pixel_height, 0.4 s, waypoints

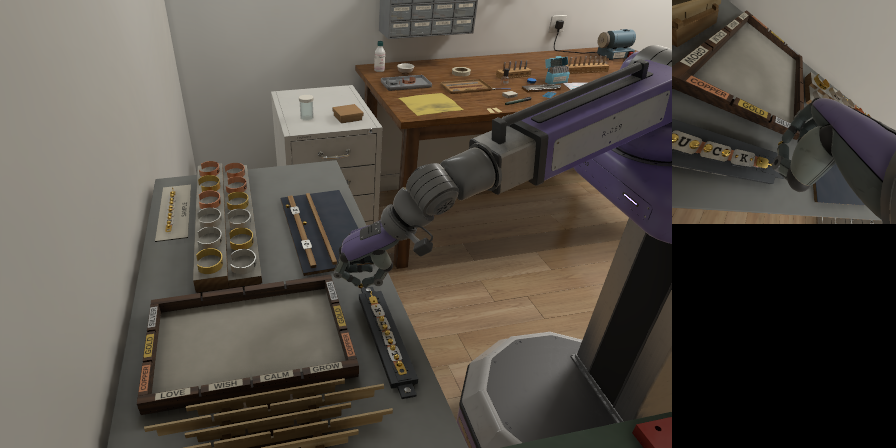R 39 612 697, 0 100 1, -100 0 7, 0, tips 18 38 104, 20 54 103, 7 34 79, -8 30 71, -17 31 63. Base. Camera 652, -1 56 83, 100 1 0

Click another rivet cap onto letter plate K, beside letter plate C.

R377306027499470500500t500502499i500498499m500500500r500500498l500500501 B500500500
